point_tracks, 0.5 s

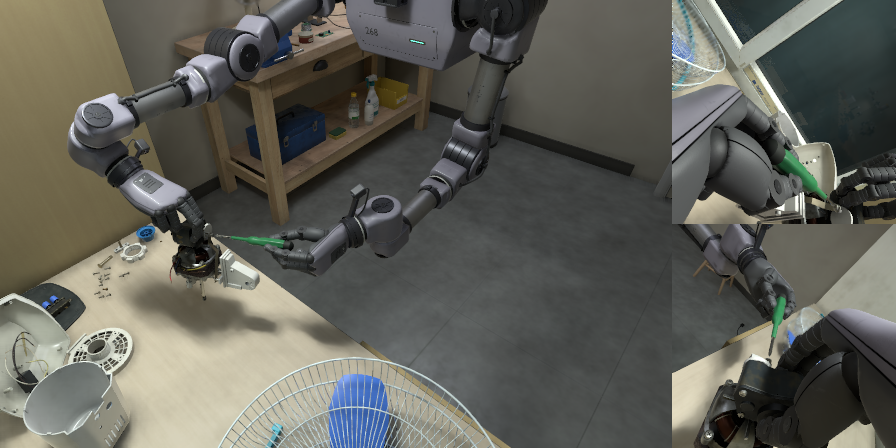R -284 15 842, 21 80 56, 89 8 -45, 37, tips 16 16 124, 22 66 126, 5 69 125, -12 43 55, -28 40 51. L -116 39 821, -99 -9 14, 16 -76 63, 2, tips 15 -34 124, 21 -59 126, 5 -44 120, -12 -43 56, -28 -41 50. Base. Camera 797, -4 -76 -65
0: (158.9, 176.6, 0.775)
1: (175.5, 229.4, 0.855)
2: (197.4, 231.9, 0.829)
3: (0.016, 0.016, 0.124)
4: (0.022, 0.066, 0.126)
5: (0.005, 0.069, 0.125)
6: (-0.012, 0.043, 0.055)
7: (-0.028, 0.040, 0.051)
10: (336.4, 250.6, 0.805)
11: (274.4, 239.4, 0.828)
12: (271.5, 248.7, 0.814)
13: (0.015, -0.034, 0.124)
14: (0.021, -0.059, 0.126)
15: (0.005, -0.044, 0.120)
16: (-0.012, -0.043, 0.056)
17: (-0.028, -0.041, 0.050)
base: (0.000, 0.000, 0.000)

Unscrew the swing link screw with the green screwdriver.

0: (157.7, 175.4, 0.773)
1: (177.3, 228.8, 0.849)
2: (193.6, 230.6, 0.830)
3: (0.018, 0.049, 0.115)
4: (0.022, 0.052, 0.121)
5: (0.004, 0.053, 0.119)
6: (-0.012, 0.042, 0.056)
7: (-0.027, 0.040, 0.051)
10: (336.1, 250.6, 0.805)
11: (273.9, 239.9, 0.827)
12: (271.2, 248.3, 0.814)
13: (0.019, -0.052, 0.119)
14: (0.019, -0.038, 0.118)
15: (0.005, -0.046, 0.121)
17: (-0.028, -0.040, 0.050)
